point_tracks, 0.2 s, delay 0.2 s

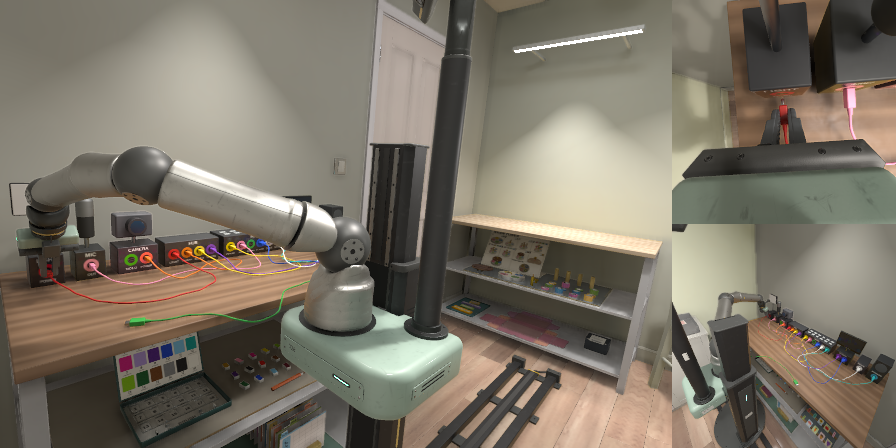R -721 117 888, -36 82 45, 71 -8 70, 11. Base. Camera 364, 6 -98 -17
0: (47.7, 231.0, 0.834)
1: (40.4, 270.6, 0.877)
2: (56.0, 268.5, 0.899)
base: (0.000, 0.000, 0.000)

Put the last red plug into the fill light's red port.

0: (47.0, 230.5, 0.837)
1: (42.5, 269.7, 0.884)
2: (52.6, 268.3, 0.898)
